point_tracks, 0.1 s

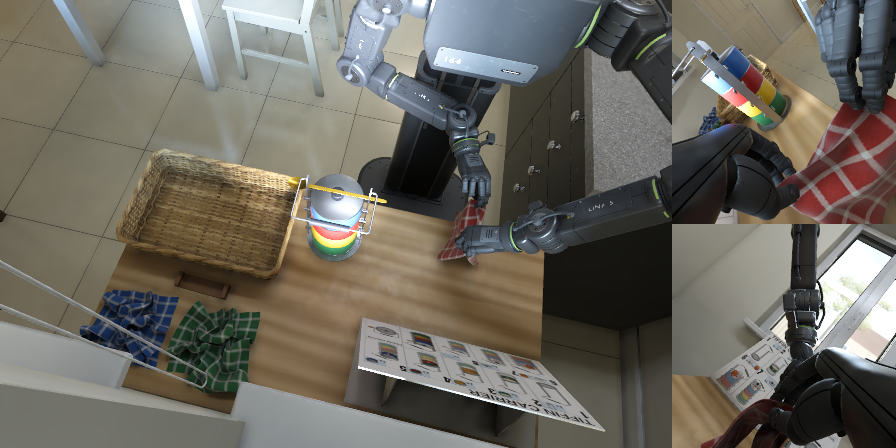R 335 -50 1065, 6 93 35, 12 35 -93, 0, tips 13 35 102, 19 48 104, 5 47 104, -9 36 47, -18 35 43. L 307 51 1035, -4 42 91, 96 26 -7, 1, tips 13 -35 103, 20 -48 104, 5 -48 104, -8 -36 47, -18 -35 43. Base. Camera 1069, 4 -42 -91
0: (479.9, 151.4, 1.023)
1: (475.3, 200.5, 1.075)
2: (478.9, 203.1, 1.056)
3: (0.013, 0.035, 0.102)
4: (0.019, 0.048, 0.104)
5: (0.005, 0.047, 0.104)
6: (-0.009, 0.036, 0.047)
7: (-0.018, 0.035, 0.043)
10: (487.3, 223.5, 0.926)
11: (473.5, 246.6, 1.035)
12: (464.6, 244.2, 1.036)
13: (0.013, -0.035, 0.103)
14: (0.020, -0.048, 0.104)
15: (0.005, -0.048, 0.104)
16: (-0.008, -0.036, 0.047)
17: (-0.018, -0.035, 0.043)
base: (0.000, 0.000, 0.000)

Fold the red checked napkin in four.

0: (473.4, 147.2, 1.013)
1: (469.0, 197.1, 1.065)
2: (472.5, 199.6, 1.046)
3: (0.014, 0.038, 0.101)
4: (0.019, 0.045, 0.104)
5: (0.005, 0.047, 0.103)
6: (-0.009, 0.036, 0.046)
10: (480.1, 219.8, 0.916)
11: (466.7, 243.4, 1.025)
12: (458.0, 241.2, 1.026)
13: (0.013, -0.039, 0.101)
14: (0.019, -0.045, 0.103)
15: (0.005, -0.046, 0.103)
16: (-0.009, -0.036, 0.047)
